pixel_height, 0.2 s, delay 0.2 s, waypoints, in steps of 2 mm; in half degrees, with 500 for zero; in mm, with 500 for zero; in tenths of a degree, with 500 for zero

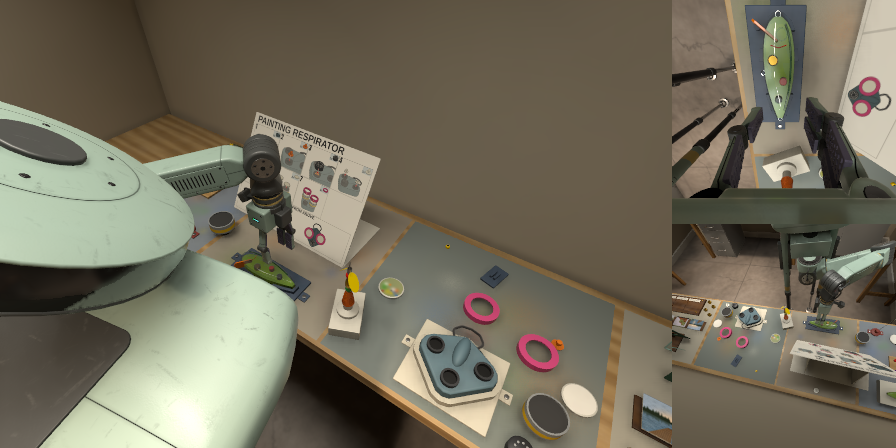R -136 608 576, 0 100 0, 57 0 82, 54. Base. Camera 1568, 0 68 74, 100 -1 0

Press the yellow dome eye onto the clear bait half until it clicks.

R317241487500500501488 B500500500
